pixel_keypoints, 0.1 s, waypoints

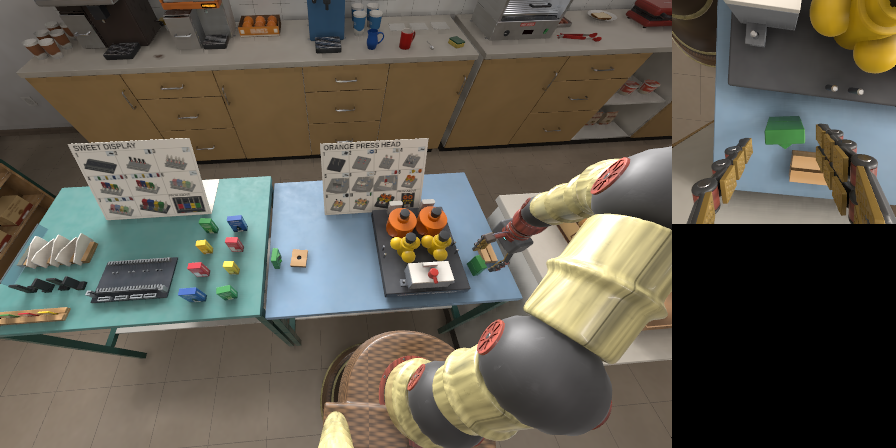R 522 114 887, 0 53 85, -23 -83 52, 72. Base. Camera 927, 0 -54 -84

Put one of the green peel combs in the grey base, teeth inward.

R666525511654567510641533510 B500501500
